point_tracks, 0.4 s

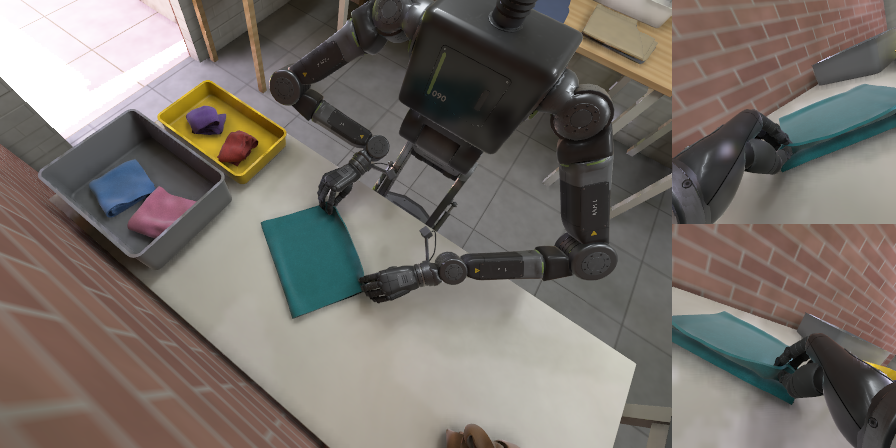R -18 -48 974, -36 78 51, -72 12 -68, 0, tips 15 50 120, 28 54 125, 4 56 125, -12 50 121, -28 52 109. L 83 157 886, -63 27 73, 73 -9 67, 0, tips 18 -48 121, 22 -58 126, 3 -52 124, -12 -49 122, -28 -51 109. Base. Camera 892, 7 -42 -90
0: (343.7, 172.7, 0.913)
1: (331.4, 206.8, 0.981)
2: (326.5, 207.4, 0.968)
3: (0.015, 0.050, 0.120)
4: (0.028, 0.054, 0.125)
5: (0.004, 0.056, 0.125)
6: (-0.012, 0.050, 0.121)
7: (-0.028, 0.052, 0.109)
10: (399.6, 273.7, 0.799)
11: (367.9, 279.8, 0.893)
12: (363.0, 281.3, 0.879)
13: (0.018, -0.048, 0.121)
14: (0.022, -0.058, 0.126)
15: (0.003, -0.052, 0.124)
16: (-0.012, -0.049, 0.122)
17: (-0.028, -0.051, 0.109)
base: (0.000, 0.000, 0.000)

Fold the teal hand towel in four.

0: (343.3, 172.8, 0.914)
1: (331.0, 207.0, 0.982)
2: (326.1, 207.5, 0.968)
3: (0.018, 0.069, 0.110)
4: (0.020, 0.039, 0.119)
5: (0.004, 0.047, 0.121)
7: (-0.027, 0.053, 0.109)
10: (398.9, 274.1, 0.798)
11: (367.3, 280.2, 0.892)
12: (362.4, 281.7, 0.879)
13: (0.019, -0.069, 0.109)
14: (0.020, -0.037, 0.117)
15: (0.004, -0.045, 0.120)
